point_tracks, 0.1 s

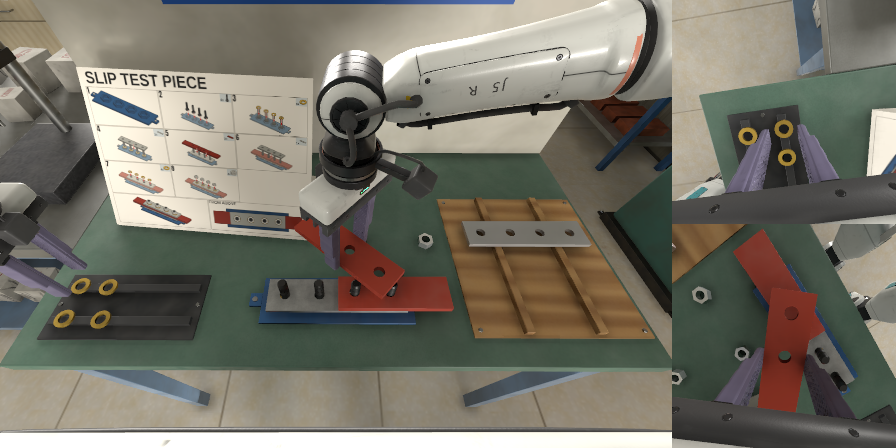R 17 38 477, 1 60 80, -68 59 -44, 58. L -463 92 503, 0 61 80, 1 -80 61, 40. Base. Head 0 53. Camera 1305, 0 -61 -80
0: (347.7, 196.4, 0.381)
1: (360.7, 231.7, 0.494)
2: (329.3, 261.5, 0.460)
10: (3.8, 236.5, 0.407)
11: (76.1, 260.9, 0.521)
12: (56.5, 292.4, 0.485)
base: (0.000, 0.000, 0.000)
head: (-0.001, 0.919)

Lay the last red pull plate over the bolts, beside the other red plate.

0: (305.8, 209.0, 0.364)
1: (320.7, 241.3, 0.479)
2: (302.4, 275.8, 0.441)
10: (3.5, 236.8, 0.407)
11: (76.0, 261.1, 0.521)
12: (56.3, 292.7, 0.485)
